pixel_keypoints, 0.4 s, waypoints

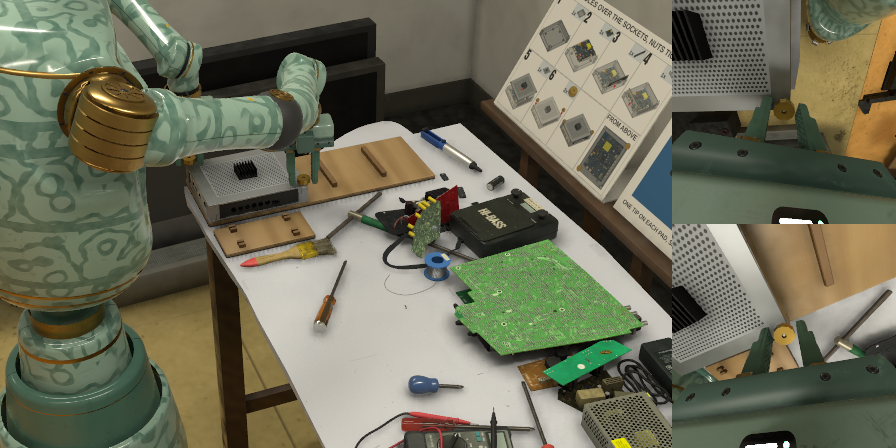R -62 -89 2085, 0 83 56, 99 -10 14, 31. L -286 -130 2145, 1 83 56, -99 8 -10, 31. Base. Camera 1159, 0 -83 -56

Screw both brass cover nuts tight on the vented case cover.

R465345500461428502472429498 L348318500348400501359400498 B500500500
